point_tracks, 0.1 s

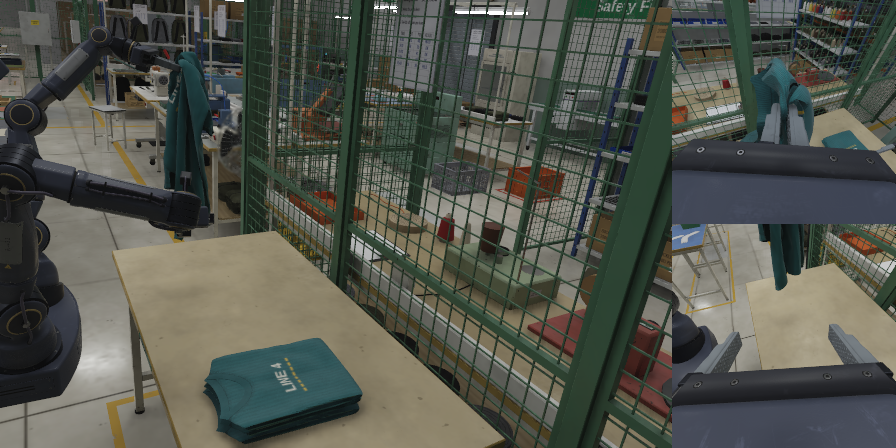R -384 -5 1294, -27 10 96, 96 -3 28, 110. L -484 -476 1557, 94 30 17, 5 36 -93, 8. Base. Camera 904, 8 -93 -35
0: (182.5, 215.6, 1.179)
1: (155.9, 221.8, 1.276)
2: (209.5, 220.4, 1.312)
10: (136.1, 52.4, 1.537)
11: (174.6, 66.8, 1.544)
12: (176.8, 66.1, 1.570)
base: (0.000, 0.000, 0.000)

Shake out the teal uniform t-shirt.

0: (182.6, 215.9, 1.179)
1: (155.9, 222.0, 1.276)
2: (209.5, 220.6, 1.312)
10: (136.0, 52.3, 1.537)
11: (174.7, 66.6, 1.545)
12: (176.6, 66.0, 1.568)
